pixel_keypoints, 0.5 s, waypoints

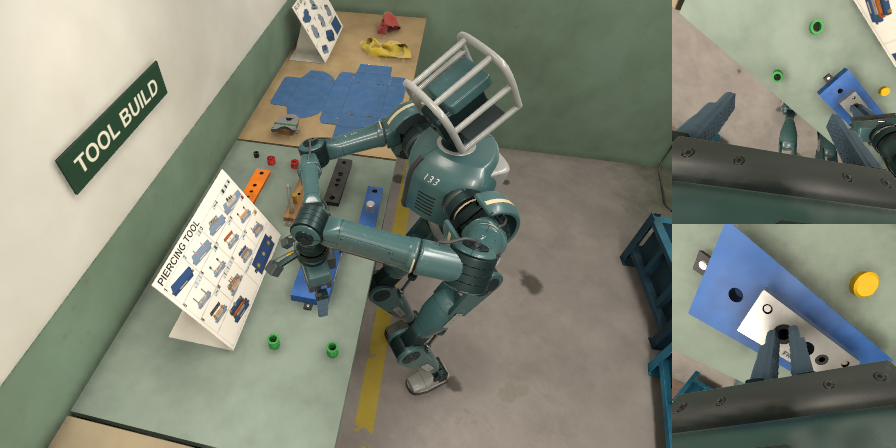R -56 115 1332, 2 67 74, -60 -58 55, 13. L -46 143 988, 1 67 74, -30 -70 65, 110. Base. Camera 1122, -2 -67 -74

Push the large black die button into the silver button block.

R472492491480542486469525496 L475546500470563500486633500 B500500500
